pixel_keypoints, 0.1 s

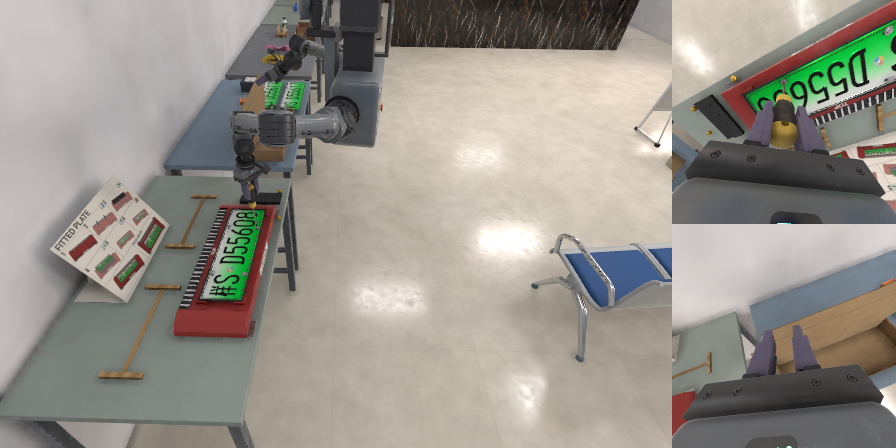R -372 -699 1861, -82 25 51, 27 -63 73, 26. L -319 -115 1433, -1 76 65, -62 51 -60, 31. Base. Camera 1100, 1 -76 -66

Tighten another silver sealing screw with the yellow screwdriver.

R442270500422289500426284500 L410414501411458503419450499 B500500500
